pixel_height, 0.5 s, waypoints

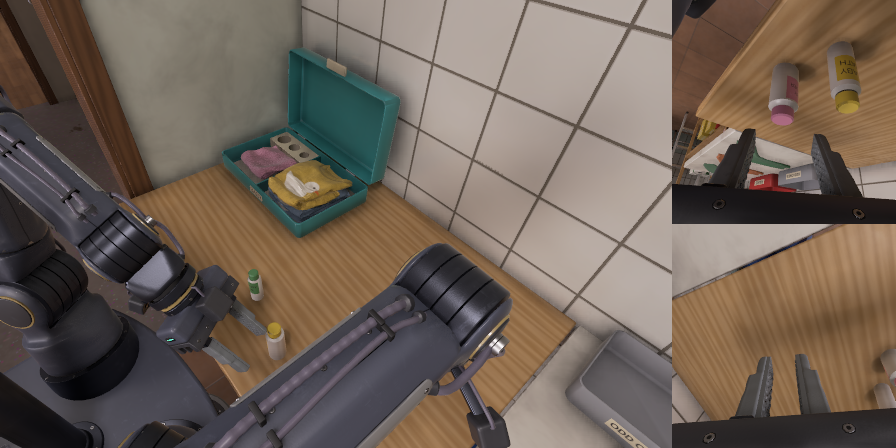R 128 459 210, 16 97 21, -90 23 -38, 20. L -113 531 272, 62 77 -18, 28 0 96, 50. Base. Camera 670, 2 71 71, 100 -3 0

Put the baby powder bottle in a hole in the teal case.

R426366211 L283373080500501500492 B500500500
